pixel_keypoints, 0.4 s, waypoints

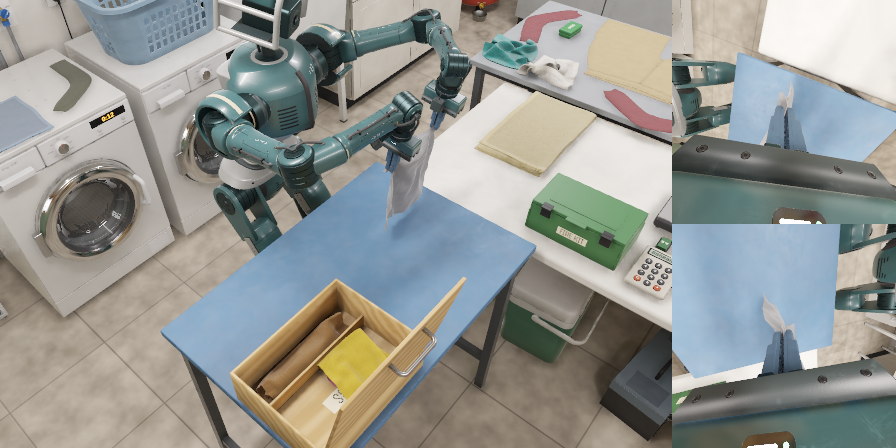R 147 -155 1568, -10 59 80, -79 -54 30, 3. L 286 -287 1689, -11 60 79, 79 53 -29, 3. Base. Camera 2084, -4 -70 -72

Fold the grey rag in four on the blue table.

R547344513542396513533388514 L590281515586335513577327515 B500500500
